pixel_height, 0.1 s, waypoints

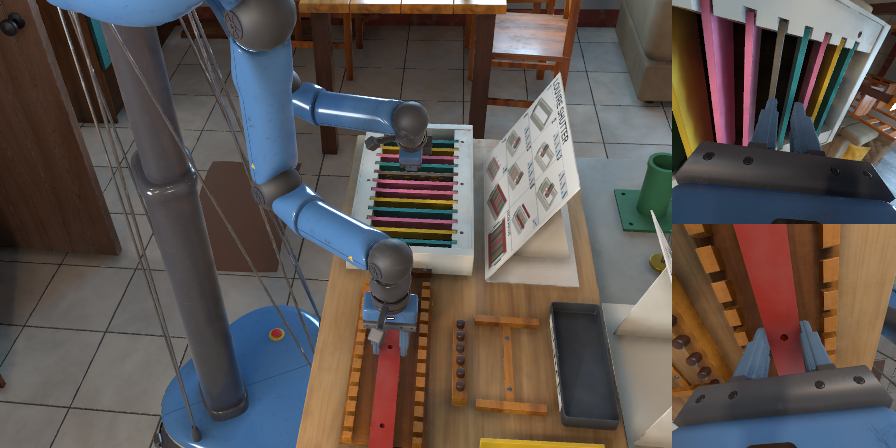R 43 1068 856, -1 100 0, -99 -1 13, 40. L 123 1026 1372, 6 86 51, 12 -51 85, 20. Base. Camera 1118, -4 66 75, 100 6 0

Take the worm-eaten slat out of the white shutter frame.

R389345048500500499490 L415167081499500500500 B500500500
